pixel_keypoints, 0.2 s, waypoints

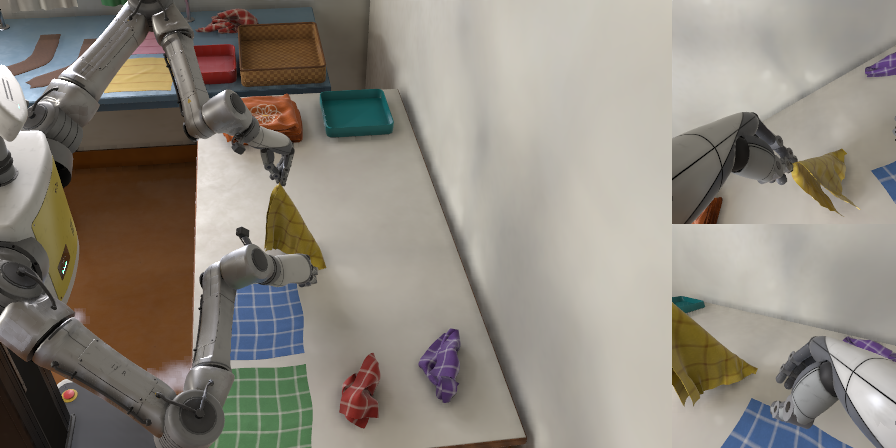R -106 118 1611, -12 31 94, 98 -14 17, 26, tips 15 30 134, 25 72 135, 7 72 135, -11 72 132. L -141 -112 1669, -2 73 68, -94 21 -26, 0, tips 19 -53 133, 29 -59 137, 5 -40 129, -11 -51 131. Base. Camera 1288, 2 -74 -68

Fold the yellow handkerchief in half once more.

R459554500444575499466570500t500500500i501501501m500500500r500500500 L440370500t505461474i488533483m500502499r500499501 B500499500
